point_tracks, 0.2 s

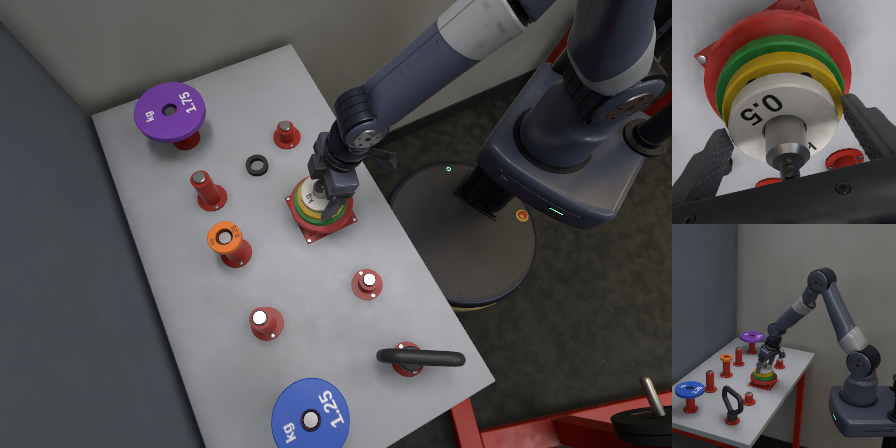R -29 -63 742, -30 41 86, 25 91 -34, 91. Base. Camera 1558, 3 -36 -93
0: (338.9, 156.9, 0.638)
1: (313.9, 166.7, 0.761)
2: (327.0, 216.3, 0.723)
base: (0.000, 0.000, 0.000)

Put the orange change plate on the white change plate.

0: (335.6, 153.6, 0.621)
1: (310.7, 164.1, 0.744)
2: (324.0, 214.8, 0.706)
